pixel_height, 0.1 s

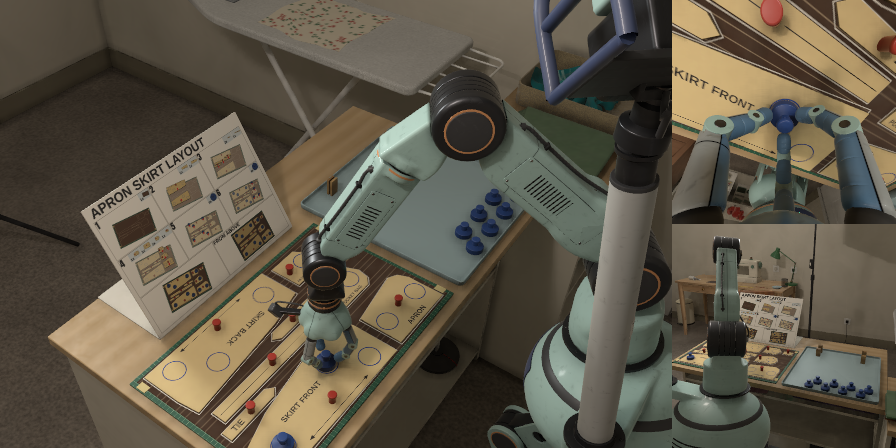R -18 1084 838, 1 100 0, 60 -1 80, 31, tips 0 -24 146, 21 12 147, -20 11 147. Base. Camera 1126, 0 67 74, 100 0 0

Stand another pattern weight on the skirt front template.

R325348055500500500520t500490500i508505500m491505500 B500500500
